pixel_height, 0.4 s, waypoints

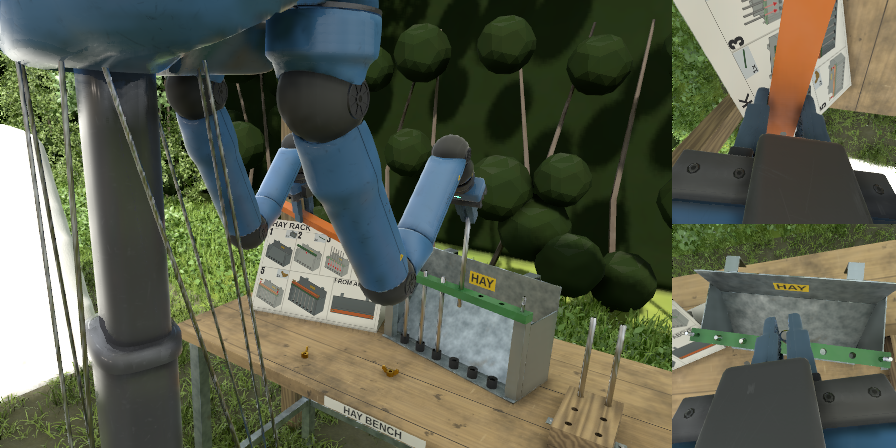R 324 280 1158, 38 72 58, 83 0 -55, 11. L -86 370 1470, 11 96 27, -74 25 -62, 30. Base. Camera 687, 1 26 97, 100 -3 0

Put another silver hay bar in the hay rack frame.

R463261291500501499489 L303214319500500500470 B500500500
